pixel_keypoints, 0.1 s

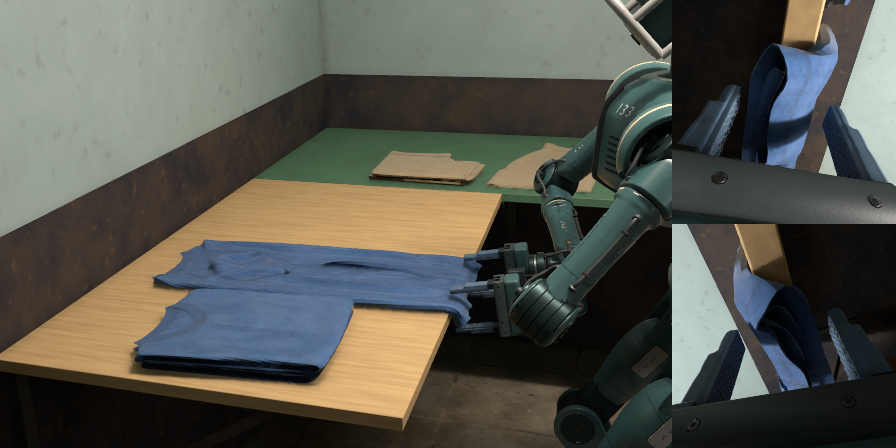R 289 109 1784, -95 11 28, 18 95 24, 70. L 240 166 1639, -96 11 26, -17 -96 -22, 69. Base. Camera 1489, -3 -94 -33

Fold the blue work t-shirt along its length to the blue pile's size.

R688566501 L680616500615592500621656500 B500500500
